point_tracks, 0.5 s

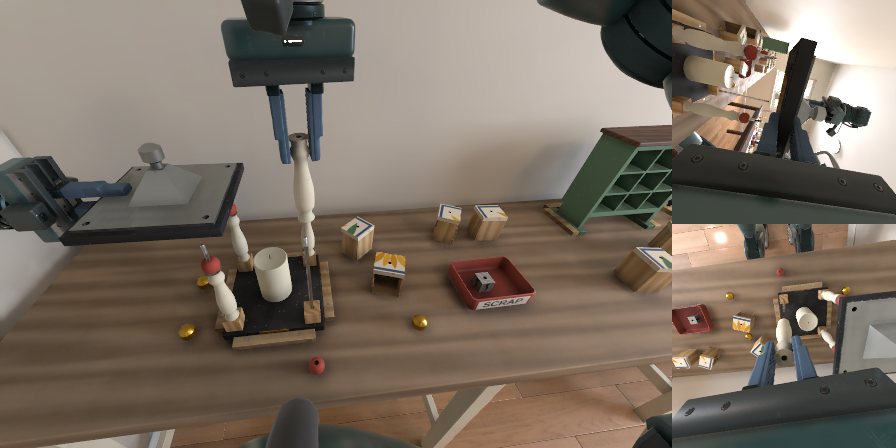R -42 -86 312, 0 77 64, -97 14 -18, 23. L -296 -37 376, 99 -6 9, 1 -78 -63, 16. Base. Head -7 39. Camera 457, 0 -78 -63
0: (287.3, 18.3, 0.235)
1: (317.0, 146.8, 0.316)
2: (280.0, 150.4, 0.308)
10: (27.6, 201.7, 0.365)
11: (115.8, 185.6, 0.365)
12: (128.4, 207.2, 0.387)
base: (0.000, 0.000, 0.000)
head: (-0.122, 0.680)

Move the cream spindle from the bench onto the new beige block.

0: (283.5, 26.7, 0.234)
1: (311.4, 154.1, 0.313)
2: (279.2, 157.2, 0.307)
10: (27.9, 201.5, 0.365)
11: (116.6, 186.3, 0.366)
12: (127.8, 205.4, 0.385)
head: (-0.120, 0.680)
